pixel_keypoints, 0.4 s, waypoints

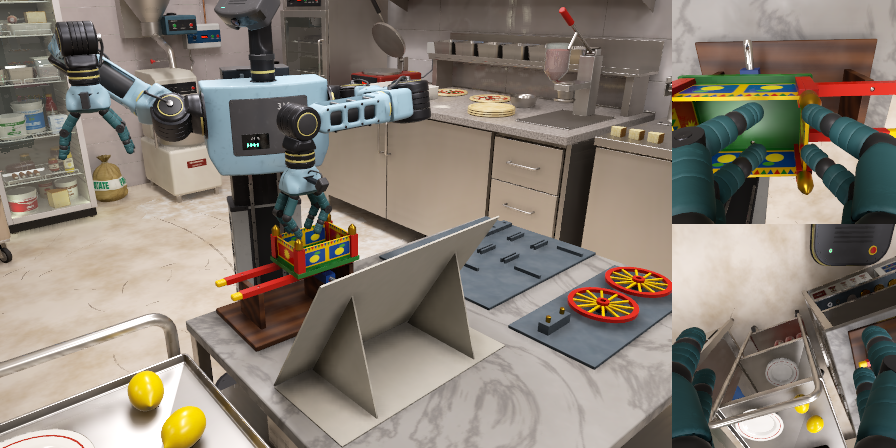R -504 -159 1190, 2 93 37, 96 -12 25, 112, tips 19 -66 131, 19 66 131, -19 66 131, -19 -66 131. L -68 8 1171, 2 93 36, -83 22 -51, 27, tips 18 21 130, 19 -23 131, -19 -22 131, -19 22 131. Base. Camera 645, -2 -93 -37

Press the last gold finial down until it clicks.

R252300500229390500295382500 L465432505456518504478509506t500503502i500500500m500500500r500499500 B500500500
